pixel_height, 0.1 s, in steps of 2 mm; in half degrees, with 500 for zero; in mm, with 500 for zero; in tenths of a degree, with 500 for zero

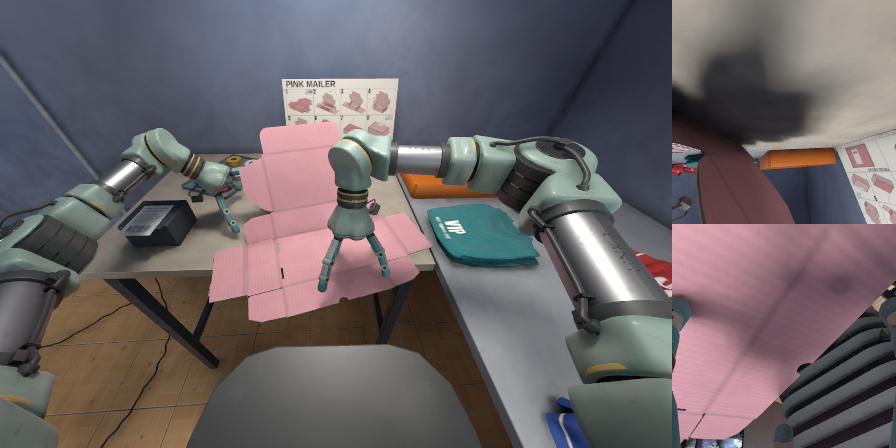R 28 405 307, -3 96 -29, 34 -27 -90, 142, tips 0 -81 147, 71 41 147, -71 41 147. L -246 385 546, 66 72 22, -57 29 77, 142, tips 0 109 127, 96 -55 129, -96 -55 128. Base. Camera 1294, 0 67 74, 100 0 0

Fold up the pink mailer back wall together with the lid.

R340268440494522501500t500497498i500500500m500500500 L249195455502498502500t500500500i500500500m499499499 B500500500
